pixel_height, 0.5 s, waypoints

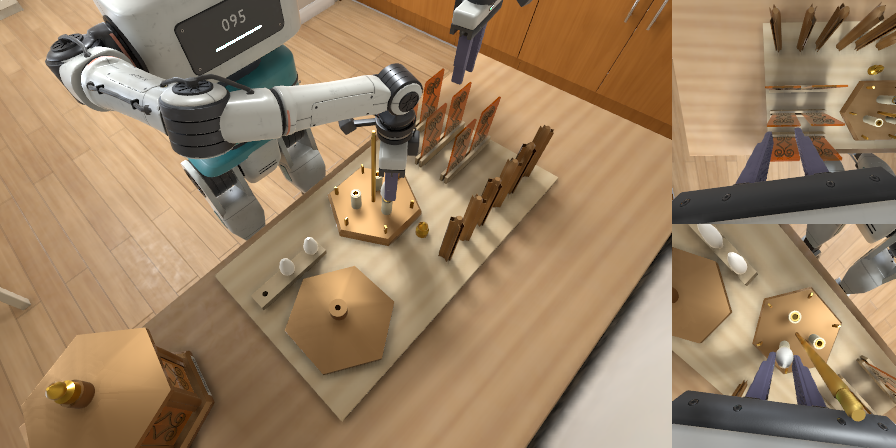R 64 656 482, 0 100 0, 13 0 99, 31. L 244 569 736, 0 100 0, -62 0 -79, 40. Base. Camera 781, -7 85 52, 100 8 0

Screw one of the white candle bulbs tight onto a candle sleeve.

R388188124500629500496 L462070211 B500500500
